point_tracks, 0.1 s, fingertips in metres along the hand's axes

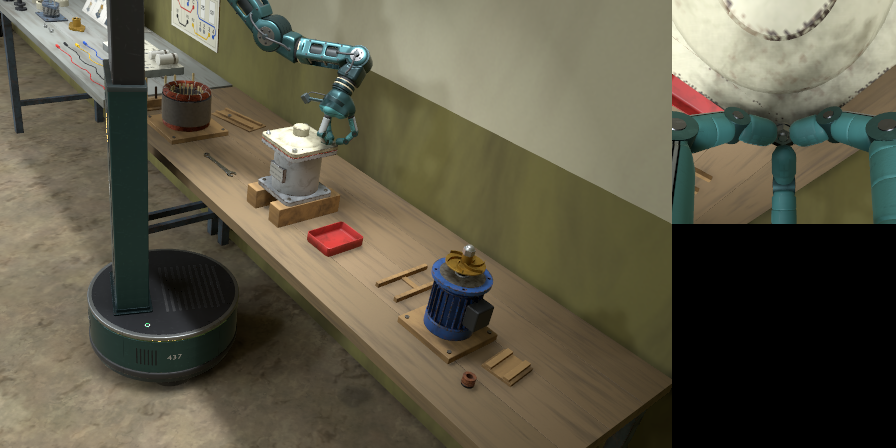R -10 -228 1881, -13 85 52, 62 -34 71, 13, tips 0 -15 136, 12 7 136, -13 8 136. Base. Camera 986, 13 -85 -51
0: (337.2, 102.8, 1.819)
1: (328.0, 144.0, 1.869)
2: (335.1, 141.1, 1.893)
3 thumb: (0.000, -0.015, 0.136)
4 index: (0.012, 0.007, 0.136)
5 middle: (-0.013, 0.008, 0.136)
base: (0.000, 0.000, 0.000)

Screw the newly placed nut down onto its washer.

0: (337.0, 102.7, 1.820)
1: (330.2, 145.1, 1.865)
2: (332.6, 140.1, 1.897)
3 thumb: (0.000, -0.017, 0.136)
4 index: (0.014, 0.008, 0.136)
5 middle: (-0.015, 0.009, 0.136)
